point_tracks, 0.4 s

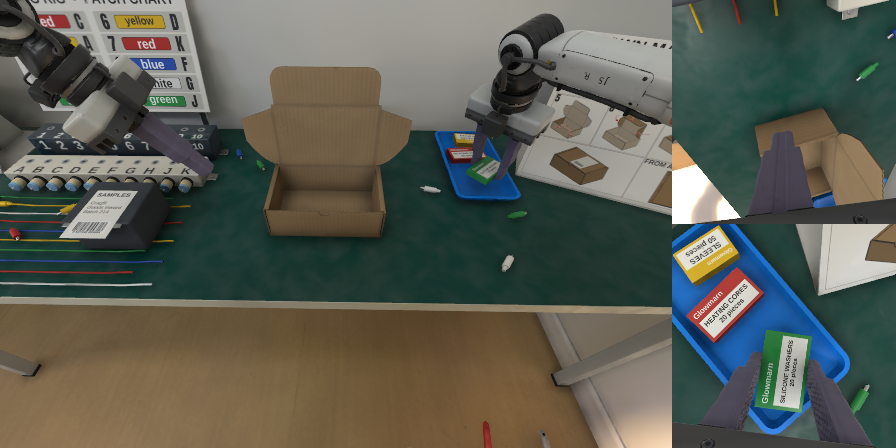R 332 -126 626, 22 49 84, 64 58 -50, 48. L -226 -97 489, 51 46 73, 3 -86 52, 0. Base. Head -3 49. Camera 1242, 0 -66 -75
0: (502.4, 121.7, 0.525)
1: (473.6, 157.8, 0.643)
2: (502.2, 172.8, 0.608)
10: (129.2, 113.9, 0.401)
11: (203.4, 161.4, 0.494)
12: (200.2, 170.3, 0.484)
base: (0.000, 0.000, 0.000)
head: (-0.051, 0.849)

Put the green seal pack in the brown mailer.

0: (477.9, 116.2, 0.463)
1: (443.6, 162.0, 0.576)
2: (475.2, 174.3, 0.551)
10: (129.4, 114.0, 0.401)
11: (203.4, 161.5, 0.494)
12: (200.3, 170.3, 0.484)
